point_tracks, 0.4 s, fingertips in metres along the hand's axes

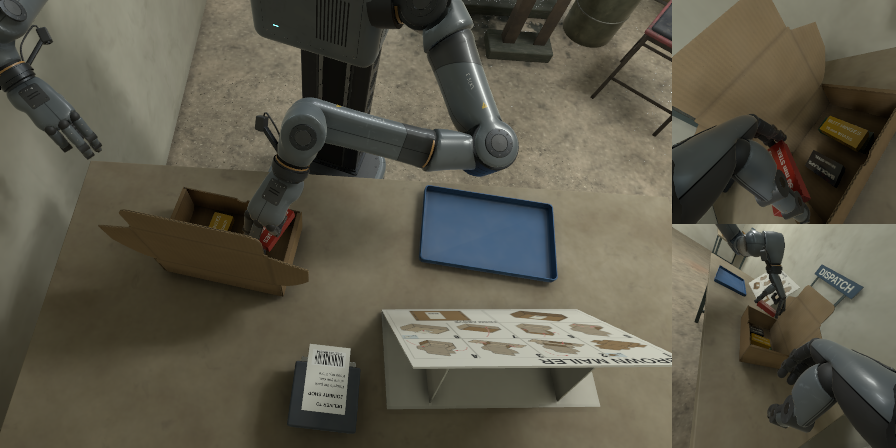R -492 -161 875, 9 53 84, 72 55 -43, 39, tips 17 19 123, 26 75 125, 6 75 124, -13 40 67. L -131 -2 868, -5 42 91, 53 -76 38, 89, tips 16 6 124, 29 -101 125, 6 -97 125, -14 -43 57. Base. Camera 921, 5 -43 -90
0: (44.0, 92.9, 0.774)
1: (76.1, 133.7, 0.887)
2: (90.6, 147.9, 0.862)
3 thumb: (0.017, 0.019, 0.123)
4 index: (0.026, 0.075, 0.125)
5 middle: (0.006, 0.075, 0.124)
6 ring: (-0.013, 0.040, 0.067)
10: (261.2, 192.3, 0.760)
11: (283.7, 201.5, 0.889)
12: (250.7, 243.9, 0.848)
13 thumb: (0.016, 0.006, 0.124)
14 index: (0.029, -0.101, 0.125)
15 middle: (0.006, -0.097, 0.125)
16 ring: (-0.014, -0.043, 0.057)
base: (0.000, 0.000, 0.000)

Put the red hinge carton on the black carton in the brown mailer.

0: (44.0, 92.7, 0.774)
1: (76.2, 133.5, 0.887)
2: (90.7, 147.7, 0.862)
4 index: (0.026, 0.074, 0.125)
6 ring: (-0.013, 0.040, 0.066)
10: (241.3, 200.0, 0.792)
11: (257.9, 208.2, 0.920)
12: (241.7, 248.7, 0.881)
13 thumb: (0.017, -0.007, 0.126)
14 index: (0.029, -0.097, 0.126)
15 middle: (0.005, -0.090, 0.125)
16 ring: (-0.013, -0.043, 0.057)
